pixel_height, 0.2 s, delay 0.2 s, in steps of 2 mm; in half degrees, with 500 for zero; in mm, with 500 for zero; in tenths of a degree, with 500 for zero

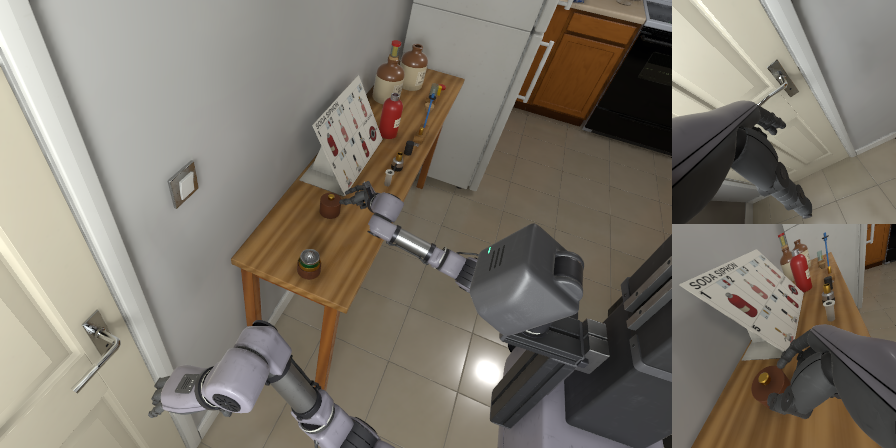R 126 1000 1089, -77 57 28, 43 15 89, 23, tips 15 20 124, 23 72 126, 5 43 74, -11 40 66, -27 38 60. L -182 831 326, 0 100 0, 95 0 -32, 96, tips 15 12 123, 26 -105 124, 5 -106 125, -16 -106 122, -40 -102 103. Base. Camera 1892, 7 72 69, 100 -9 0

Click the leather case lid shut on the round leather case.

R347194446501504501500t500500500i500500500m500500499r500499500l500500500 L197399531500500500500 B500500500
